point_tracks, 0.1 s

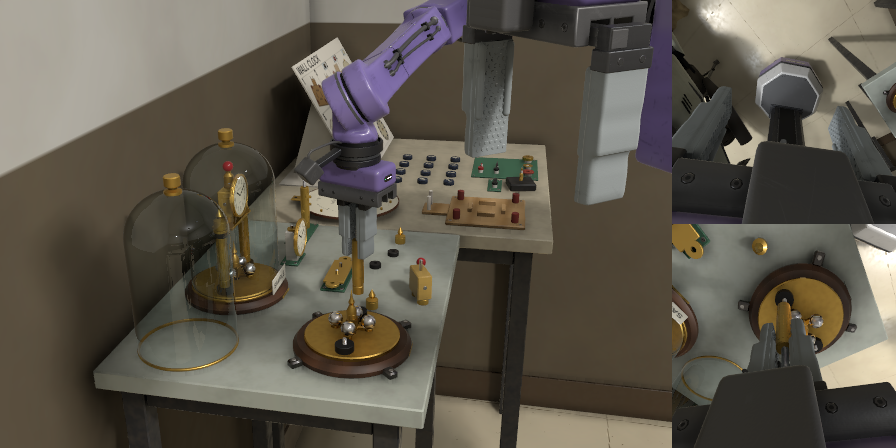R 30 31 1051, 3 93 38, 83 19 -53, 15. L 123 -41 464, 2 93 37, -44 -33 84, 94. Base. Camera 551, -2 -93 -37
0: (355.7, 162.1, 1.005)
1: (346.6, 242.6, 1.060)
2: (367.6, 247.8, 1.042)
10: (554.8, -54.4, 0.419)
11: (481.0, 133.6, 0.512)
12: (606.3, 181.1, 0.416)
base: (0.000, 0.000, 0.000)

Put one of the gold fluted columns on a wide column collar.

0: (356.8, 172.8, 1.011)
1: (351.2, 254.0, 1.060)
2: (364.4, 256.5, 1.051)
10: (555.1, -54.6, 0.420)
11: (481.3, 133.4, 0.512)
12: (606.6, 180.9, 0.417)
